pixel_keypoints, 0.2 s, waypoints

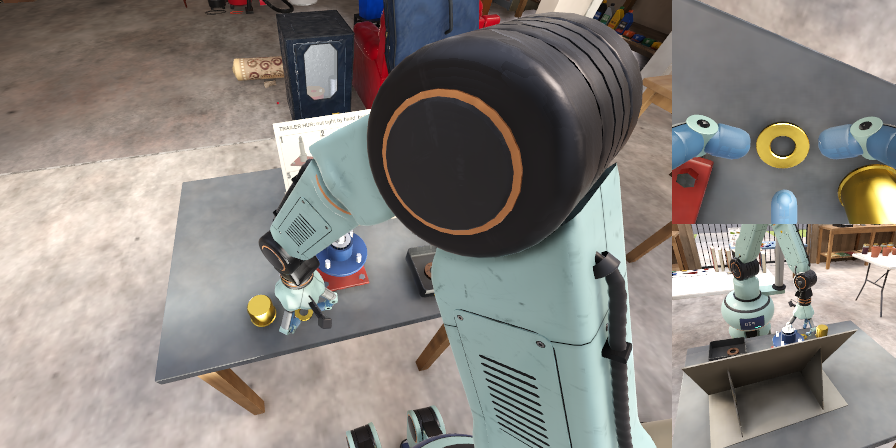R -70 189 655, 0 64 77, -100 6 -5, 49, tips 0 -32 133, 28 16 133, -28 16 134. Base. Camera 650, 0 -64 -77

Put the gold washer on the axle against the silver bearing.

R462592542480628536453631536t500500500i499499500m500500500 B500500500
